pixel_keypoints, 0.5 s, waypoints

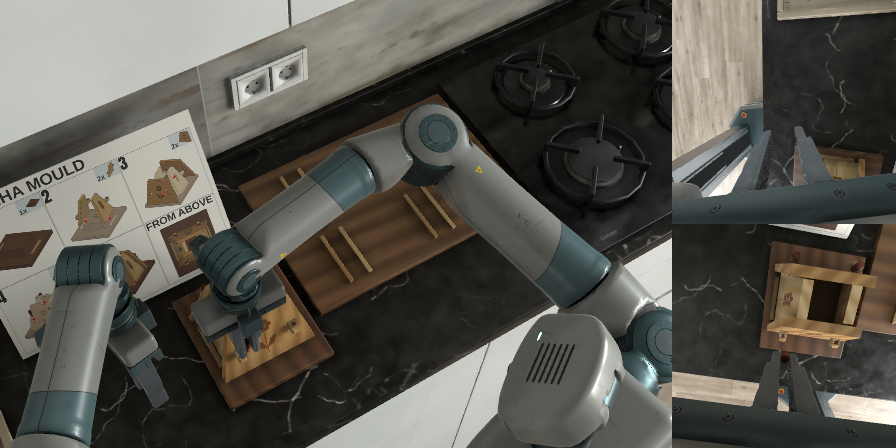R -139 190 1399, 0 54 84, 86 -43 28, 11. L -269 238 1300, 14 68 72, -64 -49 59, 33. Base. Camera 1430, 1 -54 -84

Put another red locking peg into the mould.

R396626518397683518409674516 L291669500 B500500500
